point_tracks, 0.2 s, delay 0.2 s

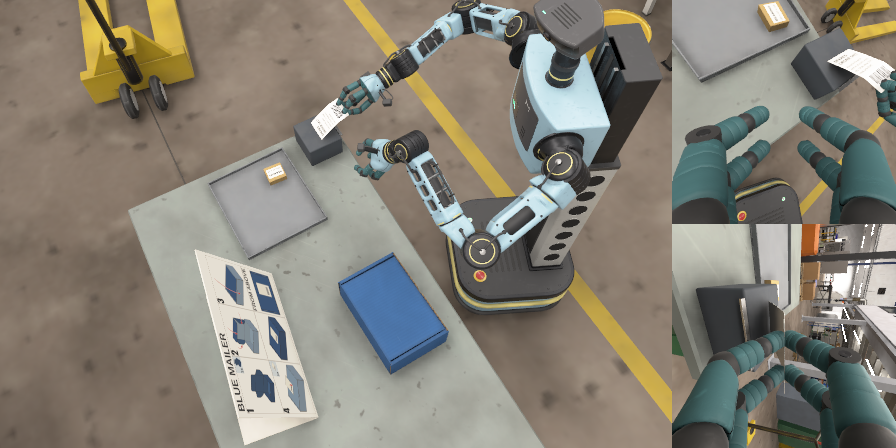R 23 -352 1796, -82 56 10, -34 -33 -88, 0, tips 19 -5 129, 19 5 130, -19 5 130, -19 -5 130. L 80 -174 1663, -47 7 88, 12 -98 15, 26, tips 18 21 131, 19 -21 131, -19 -21 131, -19 21 131. Base. Camera 1530, -7 -49 -87
0: (375.6, 82.9, 1.783)
1: (343.7, 107.9, 1.804)
2: (341.6, 104.6, 1.787)
3: (0.019, -0.005, 0.129)
4: (0.019, 0.005, 0.130)
5: (-0.019, 0.005, 0.130)
6: (-0.019, -0.005, 0.130)
10: (387.3, 152.9, 1.557)
11: (364.5, 152.6, 1.666)
12: (362.6, 168.4, 1.659)
13: (0.018, 0.021, 0.131)
14: (0.019, -0.021, 0.131)
15: (-0.019, -0.021, 0.131)
16: (-0.019, 0.021, 0.131)
base: (0.000, 0.000, 0.000)

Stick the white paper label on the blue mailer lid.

0: (376.0, 79.7, 1.771)
1: (343.7, 104.8, 1.792)
2: (341.6, 101.3, 1.774)
3: (0.019, 0.012, 0.119)
4: (0.019, -0.023, 0.111)
5: (-0.019, -0.022, 0.112)
6: (-0.019, 0.020, 0.113)
10: (387.3, 153.0, 1.557)
11: (364.5, 152.6, 1.666)
12: (362.5, 168.5, 1.659)
13: (0.018, 0.022, 0.131)
